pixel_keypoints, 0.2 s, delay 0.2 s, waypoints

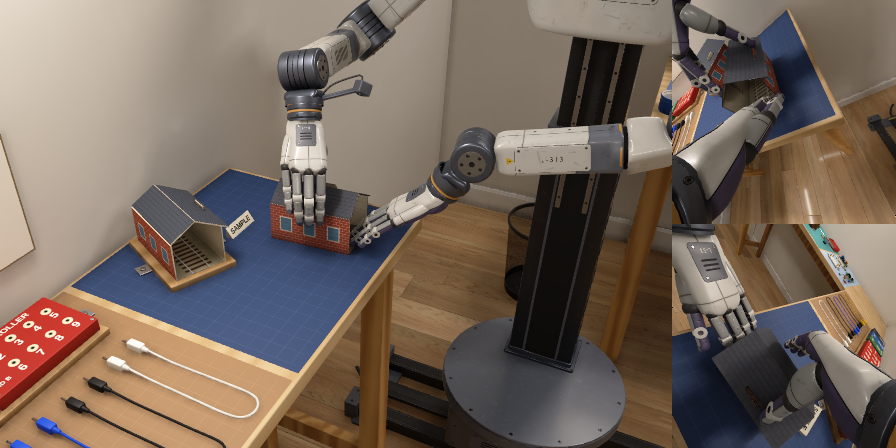R -36 -45 1181, 0 79 61, 4 61 -79, 96, tips 15 -14 122, 21 106 124, 4 107 125, -12 107 122, -28 103 103. L 133 41 1195, 7 85 53, 97 7 -24, 29, tips 56 -104 74, 27 -143 96, 4 -154 101, -18 -145 98, -40 -123 85. Base. Camera 1533, -1 -84 -55

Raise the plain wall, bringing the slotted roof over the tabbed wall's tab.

R474361484476424485477481484t500504502i500499500m500500499r500501500l500501499 L574455503588543503564541502t501501501i500500500m501505505r501501501l500500501 B500500500
